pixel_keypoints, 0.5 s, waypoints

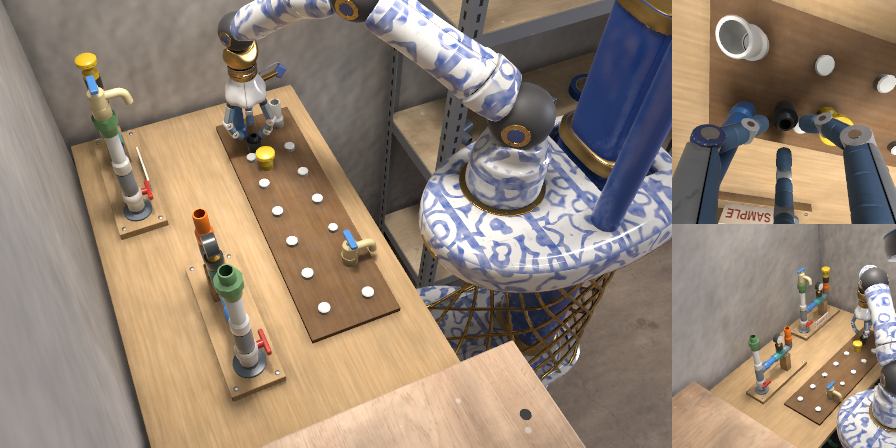R -189 -212 1478, 1 64 77, 14 76 -63, 37, tips 0 -27 147, 23 13 147, -23 13 147. Base. Camera 1091, 0 -63 -78

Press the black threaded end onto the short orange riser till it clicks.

R410304512415352512417381510t500499501i500501500m500500500 B500500500
